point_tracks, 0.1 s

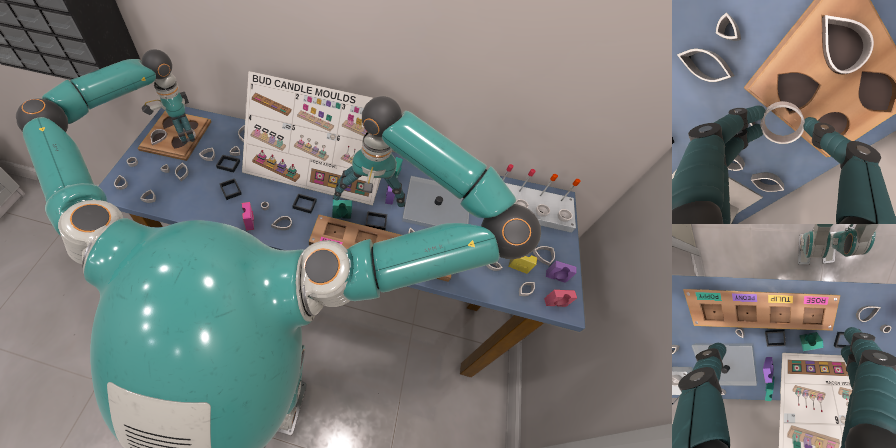R 76 -63 909, -3 55 83, -98 -17 8, 126, tips 0 -75 146, 12 74 147, -12 74 147. L -464 -282 1217, -1 55 83, -45 -75 49, 42, tips 0 30 145, 12 -28 147, -12 -30 147. Base. Camera 929, 3 -56 -83
0: (373.8, 159.5, 0.809)
1: (399.9, 200.7, 0.903)
2: (336.9, 190.3, 0.915)
3: (0.000, -0.075, 0.146)
4: (0.012, 0.074, 0.147)
5: (-0.012, 0.074, 0.147)
10: (171.0, 99.5, 1.117)
11: (181.5, 124.9, 1.232)
12: (186.7, 137.6, 1.202)
13: (0.000, 0.030, 0.145)
14: (0.012, -0.028, 0.147)
15: (-0.012, -0.030, 0.147)
base: (0.000, 0.000, 0.000)

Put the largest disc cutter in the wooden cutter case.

0: (373.8, 159.7, 0.809)
1: (399.8, 200.8, 0.903)
2: (336.8, 190.5, 0.915)
10: (172.3, 89.7, 1.144)
11: (183.0, 116.6, 1.256)
12: (186.6, 126.1, 1.233)
13: (0.000, 0.020, 0.143)
14: (0.012, -0.021, 0.145)
15: (-0.012, -0.022, 0.145)
